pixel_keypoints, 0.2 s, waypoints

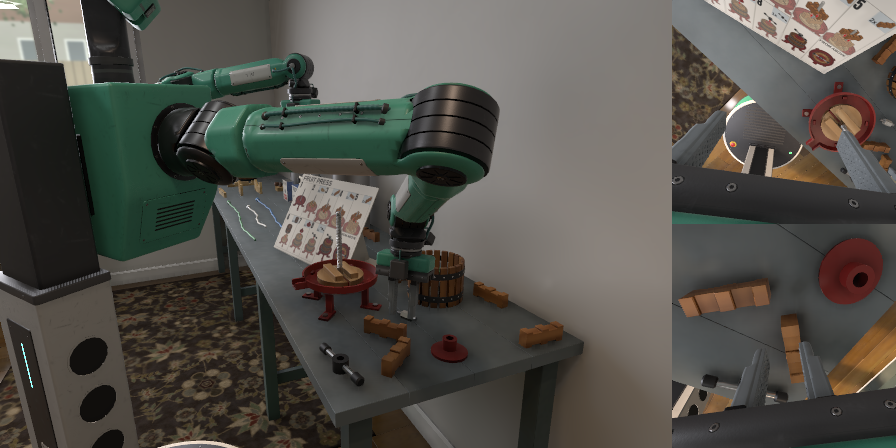R 138 180 894, -4 99 15, 87 11 -48, 30. L -99 -238 1255, 2 96 26, 84 12 -53, 110. Base. Camera 512, -3 -96 -27

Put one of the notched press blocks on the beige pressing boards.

R572551490556631490579640489 L464314500483379500448377500 B500500500
